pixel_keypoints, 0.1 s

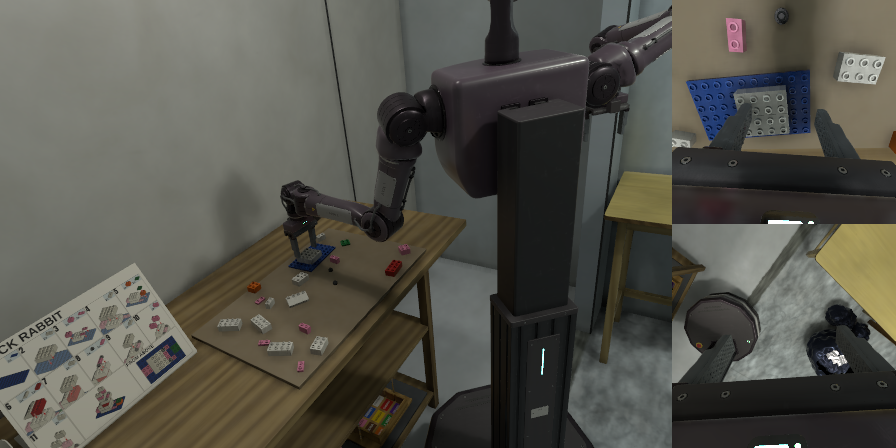R 844 -286 1497, 15 88 46, 98 -20 6, 110. L -103 83 1593, 15 88 46, -66 43 -62, 68. Base. Camera 864, -15 -88 -46

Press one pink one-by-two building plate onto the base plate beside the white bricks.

R768308500745370500783358500 L461490499459546500478528499 B500500500
